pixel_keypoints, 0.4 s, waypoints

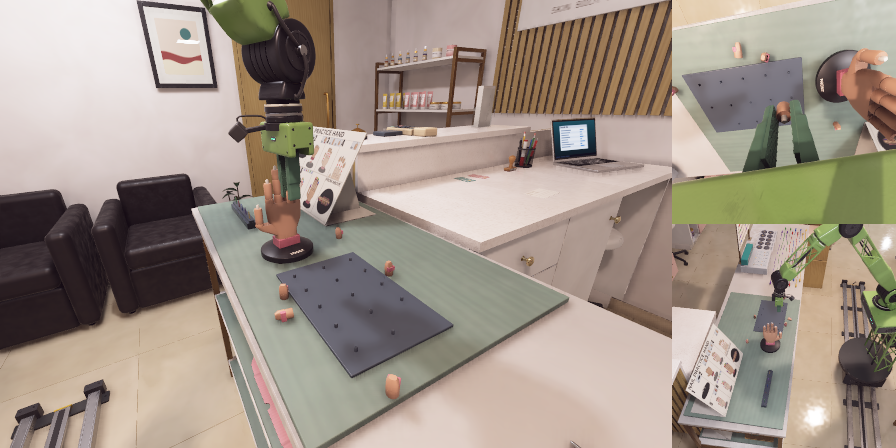R -85 -46 573, 3 93 37, -59 -28 76, 17. Base. Camera 362, -3 -93 -37

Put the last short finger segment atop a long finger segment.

R430331610438423615434420590 B500500500
